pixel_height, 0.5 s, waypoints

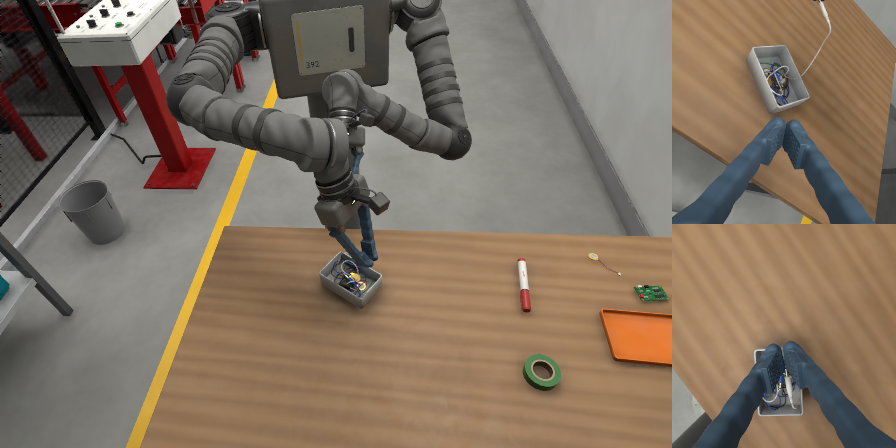R 11 641 521, 26 95 -16, -55 2 -83, 1. L -37 672 730, -6 64 -76, -89 -38 -25, 0. Camera 806, -5 72 69, 100 7 0

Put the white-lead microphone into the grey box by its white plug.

R381258112499500502499 L341195134500500500500
